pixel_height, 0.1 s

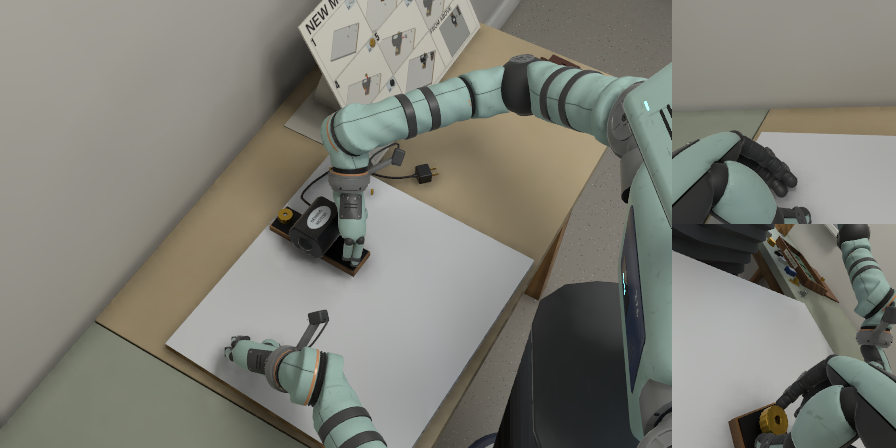R 29 1287 862, -1 100 -1, -5 -1 -100, 15, tips 13 21 104, 13 60 105, 6 37 63. L -122 1304 702, 0 78 63, 100 2 -3, 20, tips 12 -23 104, 17 -55 105, 4 -56 105. Base. Camera 1336, 0 82 58, 100 0 0

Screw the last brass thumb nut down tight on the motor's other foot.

R352250048500500500494t486505500i513495500m500500500 L256347019499500498510t500500500i500500500m495481505 B500500500
